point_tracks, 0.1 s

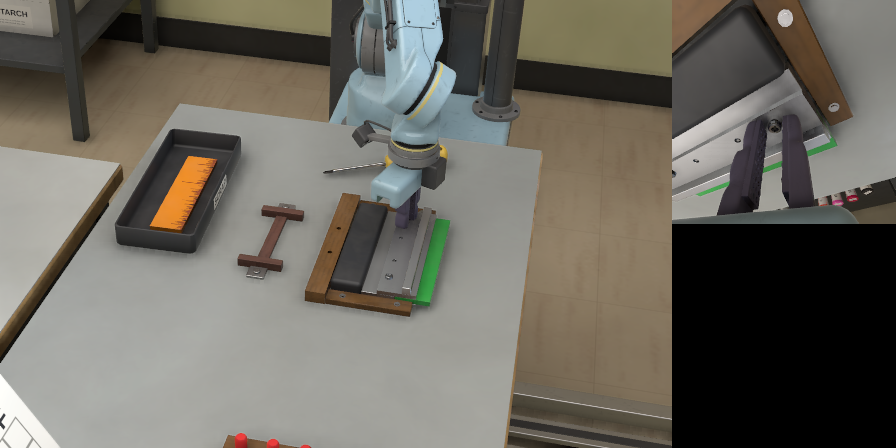R 101 -17 1549, -2 82 57, 53 -48 70, 15. Camera 903, 3 -82 -57
0: (413.8, 136.1, 1.480)
1: (402.1, 216.9, 1.536)
2: (414.2, 205.1, 1.561)

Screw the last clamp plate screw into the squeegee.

0: (411.7, 135.3, 1.481)
1: (405.6, 217.2, 1.536)
2: (406.5, 203.2, 1.564)
